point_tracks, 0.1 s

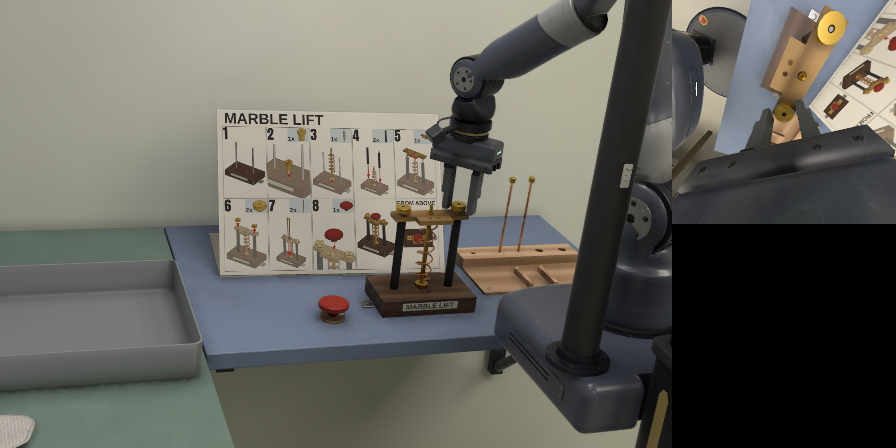R 210 -34 1749, -8 92 39, -85 -27 45, 34. Base. Camera 805, 9 -92 -38
0: (467.8, 135.9, 1.703)
1: (473.0, 207.2, 1.737)
2: (444.0, 198.9, 1.761)
base: (0.000, 0.000, 0.000)

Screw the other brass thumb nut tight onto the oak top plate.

0: (467.9, 136.1, 1.702)
1: (474.2, 204.7, 1.749)
2: (442.4, 201.6, 1.749)
